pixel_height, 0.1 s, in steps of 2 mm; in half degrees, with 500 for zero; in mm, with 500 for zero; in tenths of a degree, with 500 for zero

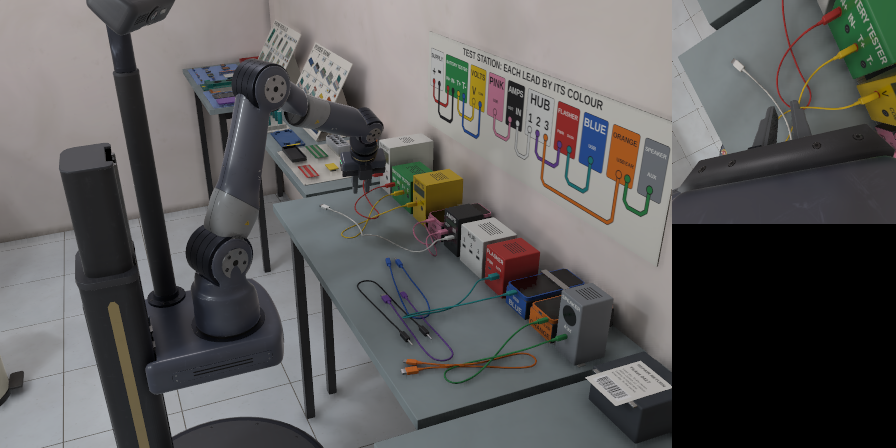R 35 730 1678, -6 91 42, 99 -1 15, 21. Base. Camera 1638, -2 45 89, 100 4 0

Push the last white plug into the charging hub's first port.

R349182454499475501504
